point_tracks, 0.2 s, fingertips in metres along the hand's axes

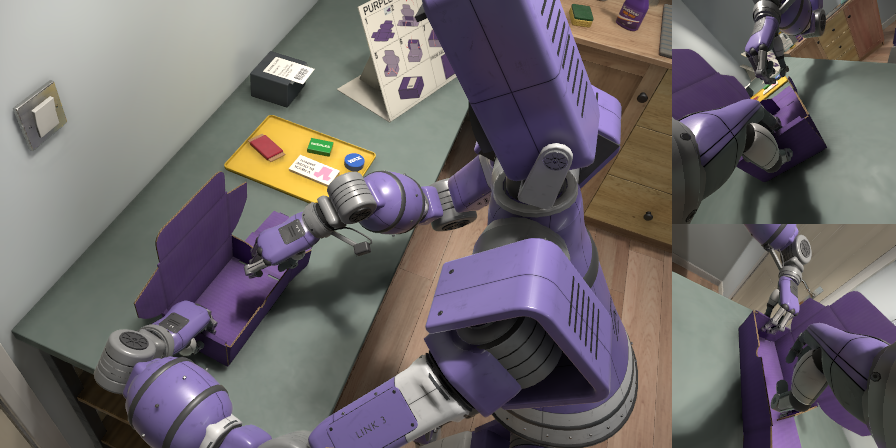R -125 90 1106, -37 53 77, -83 18 -52, 18, tips 16 24 106, 17 70 108, 6 44 74, -10 40 66. L -240 208 1057, 0 47 88, -43 79 -42, 3, tips 16 -42 121, 23 -60 125, 5 -61 125, -10 -42 53. Base. Camera 994, 8 -66 -75
0: (287.2, 238.8, 1.014)
1: (276.5, 269.4, 1.116)
2: (258.1, 274.0, 1.096)
3 thumb: (0.016, 0.024, 0.106)
4 index: (0.017, 0.070, 0.108)
5 middle: (0.006, 0.044, 0.074)
6 ring: (-0.010, 0.040, 0.066)
10: (184.7, 318.3, 0.951)
11: (195.9, 346.3, 1.052)
12: (202.9, 334.8, 1.062)
13 thumb: (0.016, -0.042, 0.121)
14 index: (0.023, -0.060, 0.125)
15 middle: (0.005, -0.061, 0.125)
16 ring: (-0.010, -0.042, 0.053)
base: (0.000, 0.000, 0.000)

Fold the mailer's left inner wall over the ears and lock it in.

0: (290.7, 248.4, 1.003)
1: (280.5, 280.3, 1.104)
2: (260.8, 282.3, 1.086)
4 index: (0.017, 0.071, 0.107)
10: (187.0, 322.0, 0.968)
11: (199.3, 351.3, 1.067)
12: (205.3, 341.5, 1.076)
13 thumb: (0.019, -0.064, 0.110)
14 index: (0.021, -0.045, 0.120)
15 middle: (0.005, -0.047, 0.118)
16 ring: (-0.010, -0.043, 0.055)
